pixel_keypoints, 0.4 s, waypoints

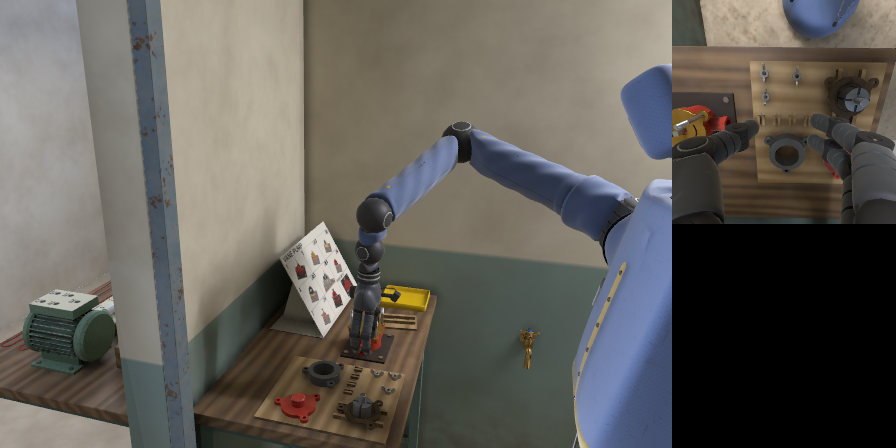R 84 317 1447, -1 95 31, -33 29 -90, 65, tips 0 -44 176, 15 43 178, -15 43 178. Base. Camera 882, 1 -95 -30

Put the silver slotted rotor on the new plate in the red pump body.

R528676410531724417522756406t500500500i500500500m500500500 B500500500
